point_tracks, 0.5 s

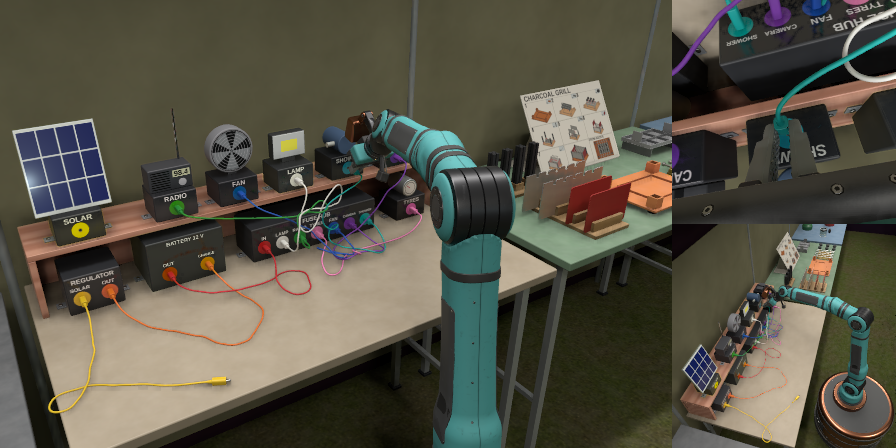R 55 -154 1683, -38 34 86, -85 24 -46, 12. Base. Camera 819, -1 -89 -45
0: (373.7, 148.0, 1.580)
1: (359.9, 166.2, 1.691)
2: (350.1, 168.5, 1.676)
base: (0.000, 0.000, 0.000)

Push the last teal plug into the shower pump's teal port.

0: (367.8, 146.7, 1.601)
1: (352.6, 164.1, 1.710)
2: (346.5, 165.5, 1.700)
